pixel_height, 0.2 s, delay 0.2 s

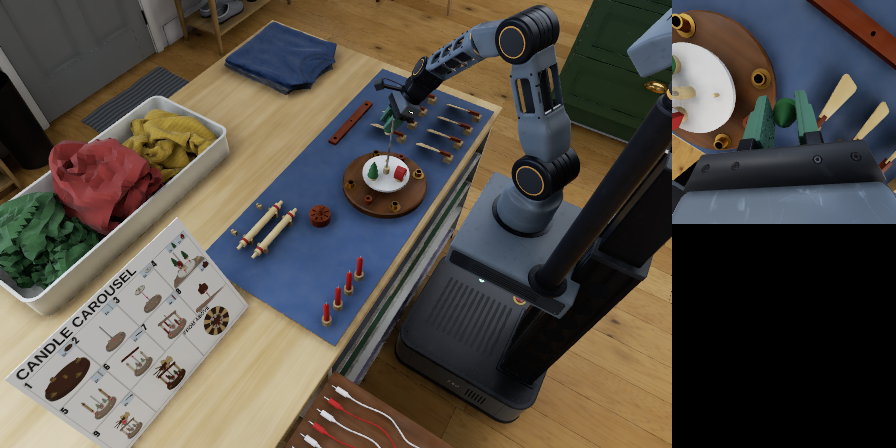R 162 957 1077, -50 86 -8, -18 -1 98, 26. Base. Camera 1083, 0 81 59, 100 0 0

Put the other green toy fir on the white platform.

R387139138499472501475 B500500500
